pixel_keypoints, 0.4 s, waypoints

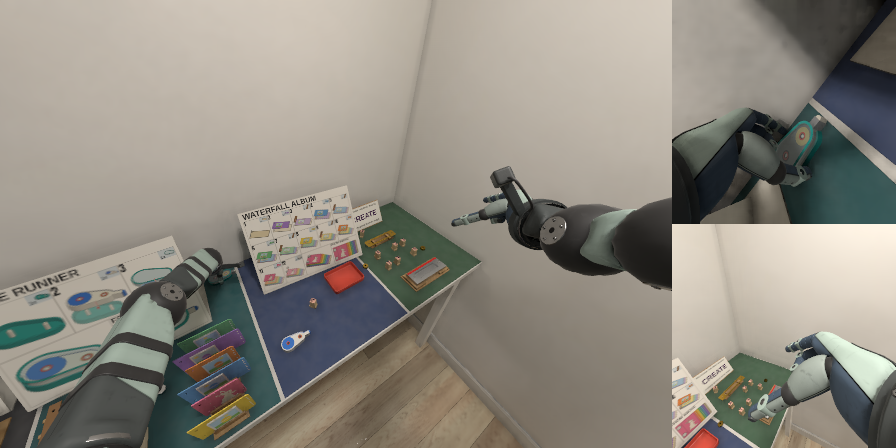R 258 -25 419, -37 8 92, 82 -45 37, 61, tips 13 -11 103, 13 89 104, 5 37 63, -9 34 56. L -442 194 850, -12 77 62, 53 58 -62, 37, tips 13 -5 104, 13 -74 105, 5 -37 62, -9 -34 56. Base. Camera 707, 0 -78 -63

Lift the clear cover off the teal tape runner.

R717461500622494498649464503t500500500i501500500m500500500r500500500 L376542500385581504382568496t500494500i500508500m500500501r501500500 B500500500
